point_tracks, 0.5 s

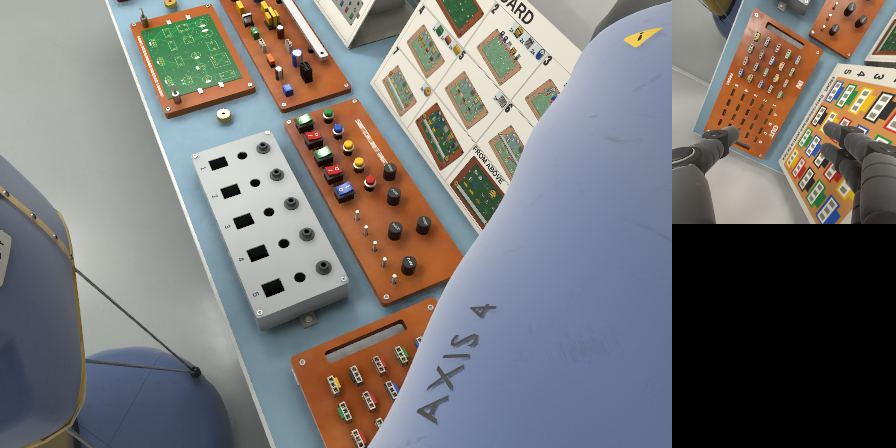R 206 137 517, -1 56 83, 65 -63 43, 108, tips 0 -70 177, 15 61 178, -15 61 178. Base. Camera 779, 1 -56 -83
0: (616.3, 319.0, 0.418)
1: (525.2, 428.9, 0.490)
2: (593.2, 324.6, 0.545)
3: (0.000, -0.070, 0.177)
4: (0.015, 0.061, 0.178)
5: (-0.015, 0.061, 0.178)
base: (0.000, 0.000, 0.000)

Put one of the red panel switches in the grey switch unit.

0: (616.2, 319.2, 0.417)
1: (514.6, 385.3, 0.511)
2: (605.8, 362.9, 0.523)
3: (0.000, -0.052, 0.177)
4: (0.015, 0.038, 0.178)
5: (-0.015, 0.038, 0.178)
